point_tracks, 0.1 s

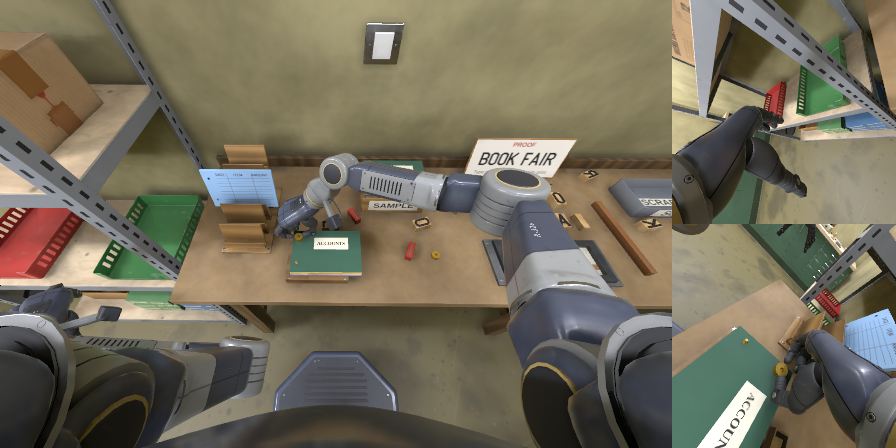R -101 33 668, 0 56 83, -99 13 -9, 12, tips 19 28 106, 18 66 108, 6 44 70, -9 40 63, -21 39 57. L -543 200 519, -34 58 74, 51 78 -37, 96, tips 15 12 123, 21 -106 124, 4 -106 125, -13 -107 122, -28 -104 102. Base. Head 0 56. Camera 628, 0 -56 -83
0: (290.9, 208.1, 0.568)
1: (303.2, 234.6, 0.669)
2: (291.4, 236.2, 0.666)
3: (0.019, 0.028, 0.106)
4: (0.018, 0.066, 0.108)
5: (0.006, 0.044, 0.070)
6: (-0.009, 0.040, 0.063)
7: (-0.021, 0.039, 0.057)
10: (45.3, 298.6, 0.430)
11: (79.2, 345.3, 0.498)
12: (72.2, 294.2, 0.540)
13: (0.015, 0.012, 0.123)
14: (0.021, -0.106, 0.124)
15: (0.004, -0.106, 0.125)
16: (-0.013, -0.107, 0.122)
17: (-0.028, -0.104, 0.102)
base: (0.000, 0.000, 0.000)
head: (0.001, 0.977)

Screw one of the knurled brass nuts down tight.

0: (290.7, 208.1, 0.568)
1: (302.8, 234.6, 0.669)
2: (291.5, 236.2, 0.666)
3: (0.007, 0.030, 0.106)
4: (0.027, 0.064, 0.108)
5: (0.006, 0.044, 0.069)
10: (45.5, 298.5, 0.430)
11: (79.3, 345.1, 0.498)
12: (72.3, 294.1, 0.541)
